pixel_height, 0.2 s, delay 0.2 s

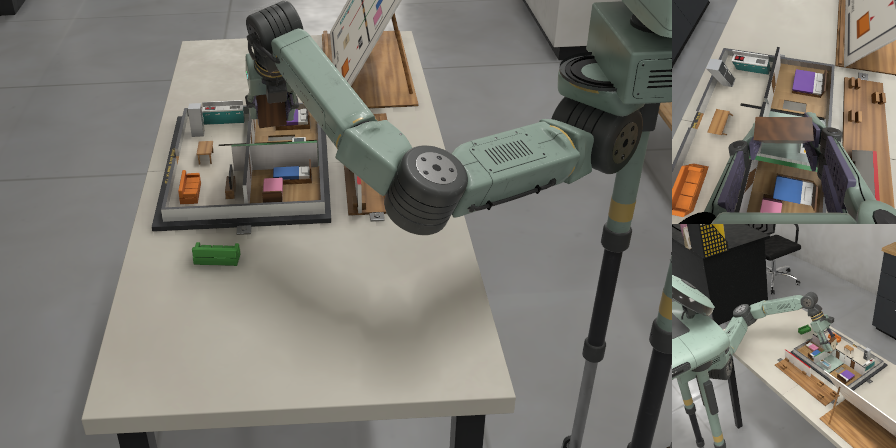R -139 717 1427, -12 82 56, 98 0 21, 49. Camera 838, -2 56 83, 100 3 0

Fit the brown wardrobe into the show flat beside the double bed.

R278113072500519500495
